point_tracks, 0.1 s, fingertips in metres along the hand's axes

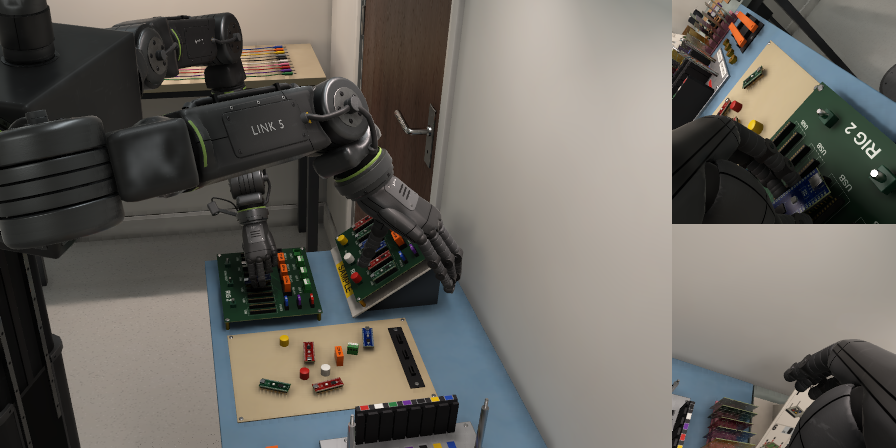R 80 49 893, -3 84 54, 97 16 -19, 81, tips 13 -10 103, 18 89 104, 3 90 105, -11 90 102, -24 88 86. L -161 112 1628, 9 82 56, -19 -54 82, 17, tips 13 -24 105, 20 -53 106, 5 -54 105, -8 -36 50, -18 -34 45. Base. Camera 1020, 3 -84 -54
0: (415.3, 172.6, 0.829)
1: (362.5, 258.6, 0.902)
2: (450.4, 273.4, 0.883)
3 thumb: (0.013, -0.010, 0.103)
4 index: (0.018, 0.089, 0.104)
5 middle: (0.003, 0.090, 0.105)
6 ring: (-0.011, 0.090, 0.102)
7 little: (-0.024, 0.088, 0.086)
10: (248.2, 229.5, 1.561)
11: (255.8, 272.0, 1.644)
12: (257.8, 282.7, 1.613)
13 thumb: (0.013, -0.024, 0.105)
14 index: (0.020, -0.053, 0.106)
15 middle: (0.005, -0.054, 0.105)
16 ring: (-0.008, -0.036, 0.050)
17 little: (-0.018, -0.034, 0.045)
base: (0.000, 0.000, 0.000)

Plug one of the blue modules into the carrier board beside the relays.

0: (415.5, 172.7, 0.829)
1: (362.6, 258.6, 0.902)
2: (450.5, 273.4, 0.884)
10: (249.4, 229.0, 1.564)
11: (256.7, 274.3, 1.638)
12: (258.0, 280.6, 1.620)
13 thumb: (0.013, -0.030, 0.103)
14 index: (0.019, -0.050, 0.105)
15 middle: (0.005, -0.051, 0.104)
16 ring: (-0.008, -0.035, 0.050)
